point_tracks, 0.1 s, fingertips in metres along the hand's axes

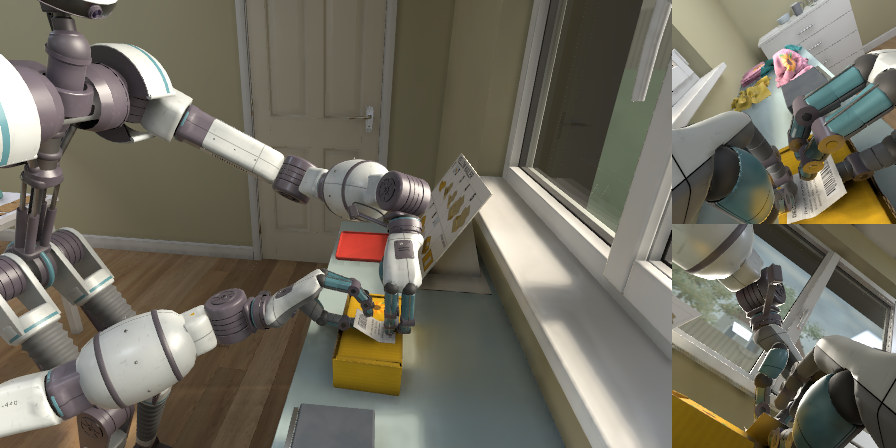R 44 169 752, 91 42 2, 40 -82 -41, 23, tips 22 36 152, 30 80 154, 6 81 154. L 109 188 750, -1 95 31, -1 -31 95, 0, tips 21 -54 151, 31 -64 155, 6 -61 153. Base. Camera 1346, 1 -92 -39
0: (300.9, 286.0, 0.749)
1: (353.8, 321.1, 0.761)
2: (363.4, 304.3, 0.743)
3 thumb: (0.022, 0.036, 0.152)
4 index: (0.030, 0.080, 0.154)
5 middle: (0.006, 0.081, 0.154)
10: (397.1, 264.1, 0.713)
11: (392.3, 319.8, 0.760)
12: (393.8, 325.6, 0.741)
13 thumb: (0.021, -0.054, 0.151)
14 index: (0.031, -0.064, 0.155)
15 middle: (0.006, -0.061, 0.153)
base: (0.000, 0.000, 0.000)

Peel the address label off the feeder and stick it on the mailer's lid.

0: (299.3, 288.5, 0.752)
1: (351.0, 325.5, 0.765)
2: (363.2, 303.8, 0.743)
3 thumb: (0.021, 0.024, 0.154)
5 middle: (0.006, 0.080, 0.154)
10: (397.3, 269.4, 0.716)
11: (392.3, 324.4, 0.763)
12: (393.9, 330.4, 0.744)
13 thumb: (0.024, -0.072, 0.144)
14 index: (0.029, -0.048, 0.148)
15 middle: (0.007, -0.057, 0.151)
